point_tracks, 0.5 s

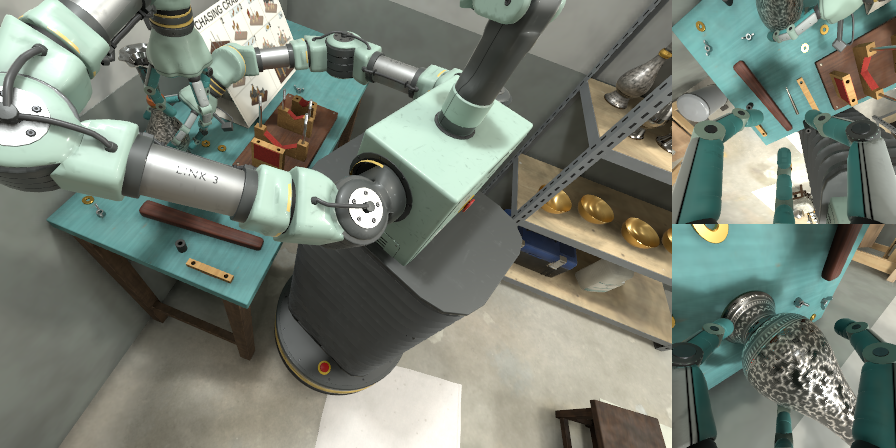R -420 -227 829, -70 70 16, -33 -12 -93, 124, tips 0 -70 147, 60 35 147, -61 35 147. L -267 -212 601, -18 53 83, 32 -77 56, 55, tips 0 36 147, 30 -17 147, -31 -18 147. Base. Camera 1522, 18 -53 -83
0: (200.3, 98.5, 0.810)
1: (191.8, 144.0, 0.897)
2: (146.1, 122.7, 0.762)
3: (0.000, -0.070, 0.147)
4: (0.060, 0.035, 0.147)
5: (-0.061, 0.035, 0.147)
10: (176.7, 44.8, 0.502)
11: (202.2, 97.5, 0.622)
12: (179.3, 120.4, 0.580)
13: (0.000, 0.036, 0.147)
14: (0.030, -0.017, 0.147)
15: (-0.031, -0.018, 0.147)
base: (0.000, 0.000, 0.000)

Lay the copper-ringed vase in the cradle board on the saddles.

0: (199.5, 98.7, 0.809)
1: (186.0, 141.8, 0.880)
2: (151.2, 125.6, 0.777)
3: (0.000, -0.056, 0.147)
4: (0.043, 0.025, 0.147)
5: (-0.043, 0.025, 0.147)
10: (176.5, 44.9, 0.502)
11: (202.1, 97.7, 0.622)
12: (179.3, 120.5, 0.581)
13: (0.000, 0.035, 0.147)
14: (0.031, -0.018, 0.147)
